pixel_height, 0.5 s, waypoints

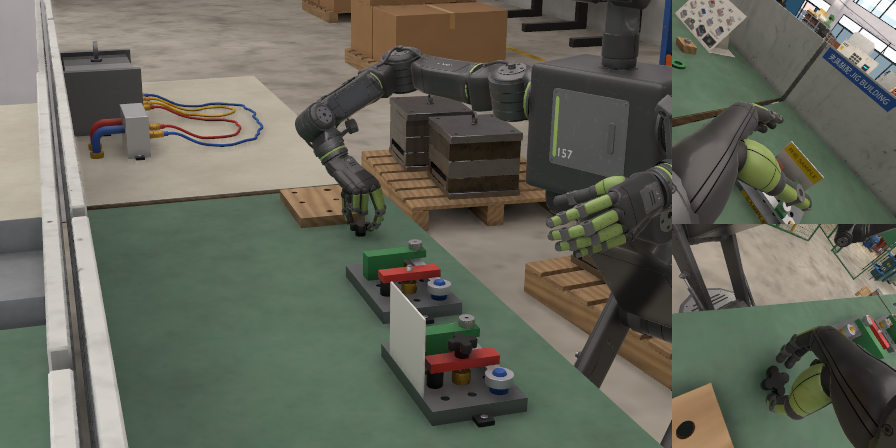R 49 678 1976, 1 100 1, 80 0 -60, 42, tips 15 17 125, 24 74 126, 7 74 126, -10 40 66, -22 39 59. L 302 445 1326, -91 32 25, 26 1 96, 96, tips 15 12 123, 21 -106 124, 4 -106 125, -13 -107 122, -28 -104 102. Base. Camera 710, 0 33 94, 100 1 0

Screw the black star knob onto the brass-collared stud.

R361225022500500500473t500508500i500489500m500489500r500500500l500500500 L558212265500500500500 B500500500
